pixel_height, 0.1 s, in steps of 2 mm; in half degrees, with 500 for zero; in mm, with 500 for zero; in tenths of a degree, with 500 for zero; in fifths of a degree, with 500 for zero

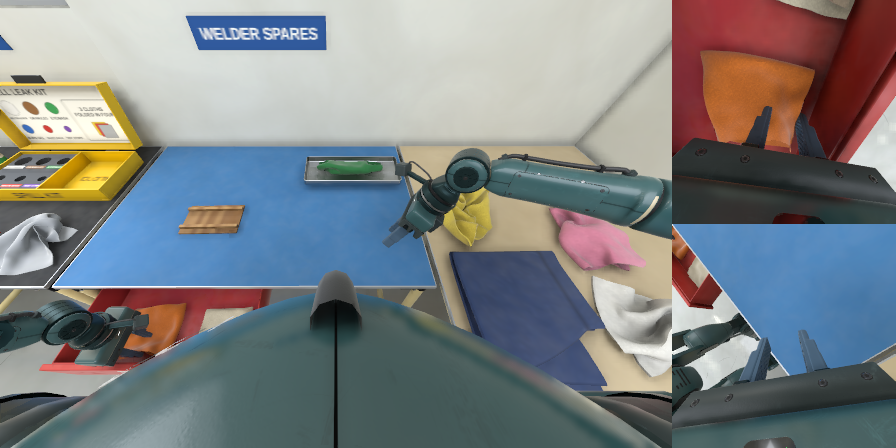R 131 425 305, -43 90 1, 46 21 87, 40. L -494 633 115, 0 100 1, 0 1 -100, 34. Base. Head 0 52. Camera 1336, 0 78 62, 100 0 0

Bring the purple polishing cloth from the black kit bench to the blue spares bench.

R391234455500500500500 L138345353 B500500500
